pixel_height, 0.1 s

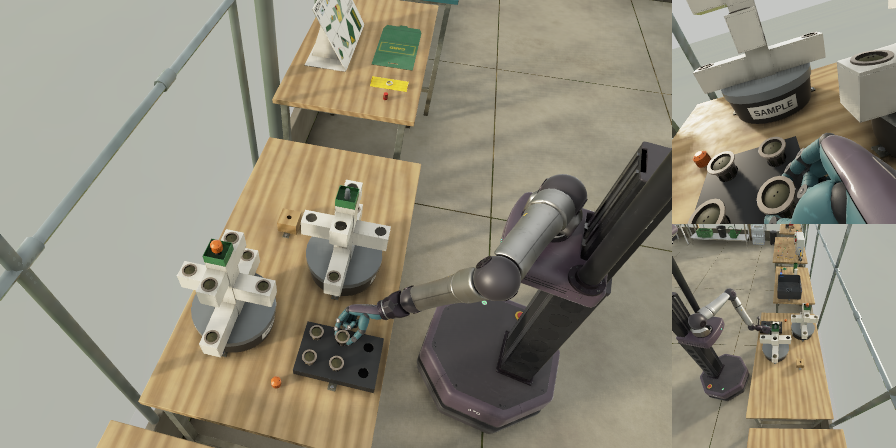R 50 1302 624, -49 63 -60, -77 0 63, 16, tips 15 26 124, 15 69 125, 7 44 70, -10 40 63, -21 39 57. Base. Camera 1359, 2 78 63, 100 -2 0

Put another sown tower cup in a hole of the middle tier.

R342328099500500500486t500504499i501496500m500500499r500501498l500501499 B500500500
